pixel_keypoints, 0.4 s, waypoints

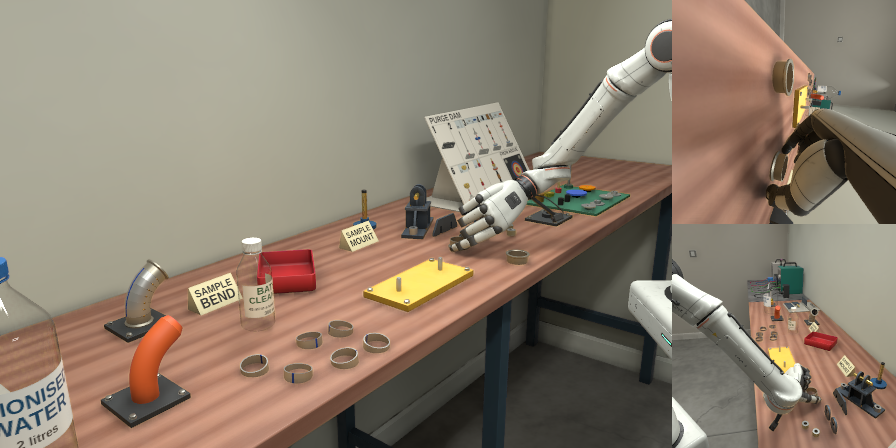R 321 43 1555, -70 50 51, -43 28 -86, 40, tips 21 24 176, 22 108 178, 9 62 105, -14 57 94, -30 55 85. Base. Camera 525, -4 -96 -29

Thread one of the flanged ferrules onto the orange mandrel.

R663488500626519497622528502t501509500i500492500m500500500r500500500l501500500
